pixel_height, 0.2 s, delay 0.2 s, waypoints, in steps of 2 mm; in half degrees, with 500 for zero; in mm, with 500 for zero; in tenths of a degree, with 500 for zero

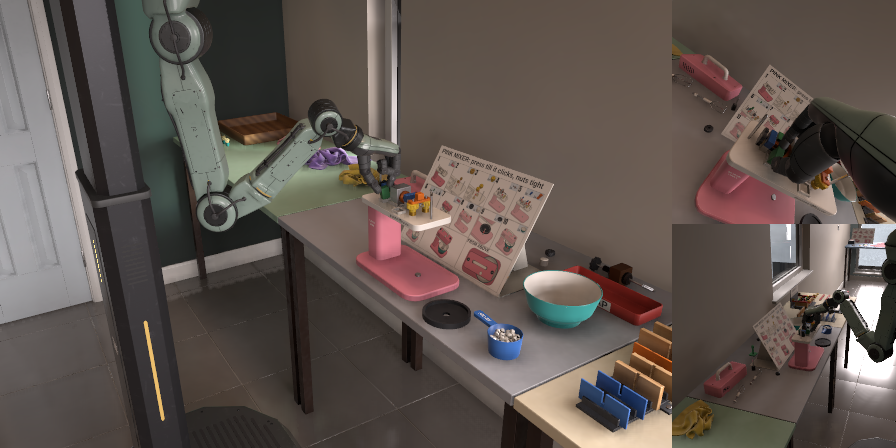R 105 512 1474, 18 98 10, 88 -21 43, 7, tips 21 38 148, 21 73 150, 9 54 76, -13 52 67. Base. Camera 1549, -1 39 92, 100 3 0

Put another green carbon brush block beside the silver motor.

R383184518500500500493t502516495i502486495m500500500r500500500 B500500501
